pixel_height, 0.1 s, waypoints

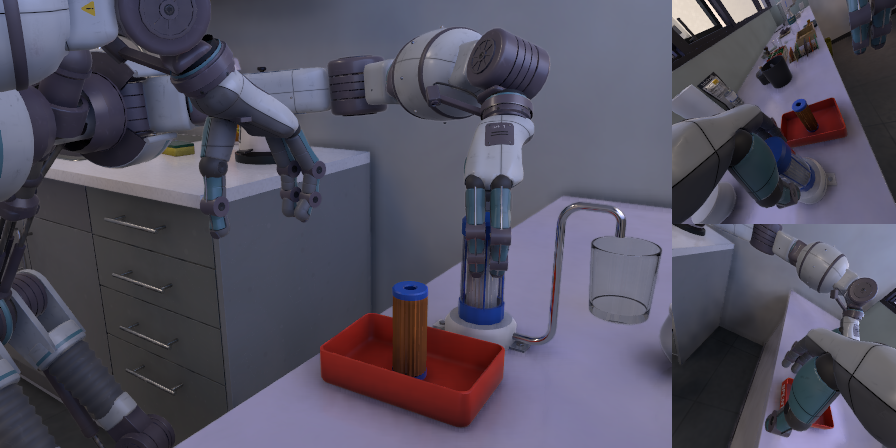R -94 175 663, -1 100 0, 73 0 69, 85, tips 21 5 154, 30 111 155, 6 111 155. L 182 245 711, -1 100 0, 22 0 98, 72, tips 21 -13 153, 30 -105 155, 6 -104 154. Camera 367, -1 28 96, 100 2 0

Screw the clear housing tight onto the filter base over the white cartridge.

R258210193500500500501t500500500i500500500m500500500 L483248123499447500501t500501500i500501500m500499500
